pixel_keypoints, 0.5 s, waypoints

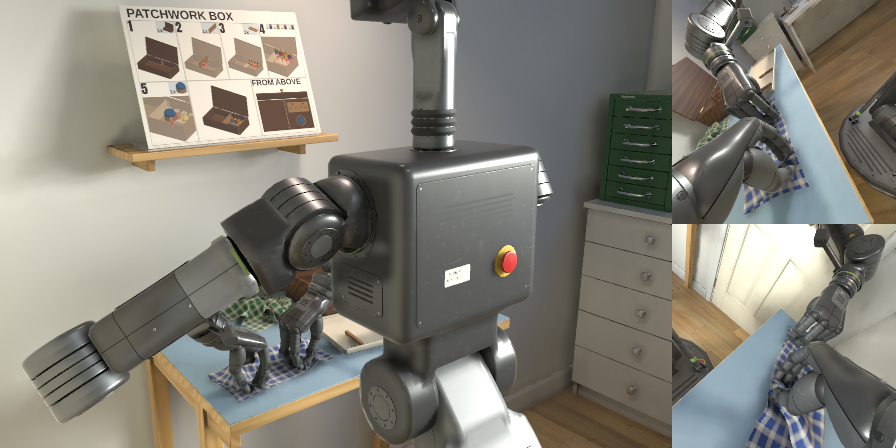R -68 281 1229, -4 98 21, -74 12 -66, 10, tips 15 36 124, 23 61 125, 6 61 125, -10 40 65, -22 39 59. L -161 305 1142, 7 95 30, -72 26 -65, 13, tips 15 -33 124, 24 -61 125, 6 -61 125, -10 -41 63, -21 -39 59. Base. Camera 604, -2 -97 -26

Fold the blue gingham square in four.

R469620502478696509458707498t499484501i500506500m500506500r500500502l500500501 L407652499404745494423731501t500507500i500494500m500495500r500500503l500500500 B500500500
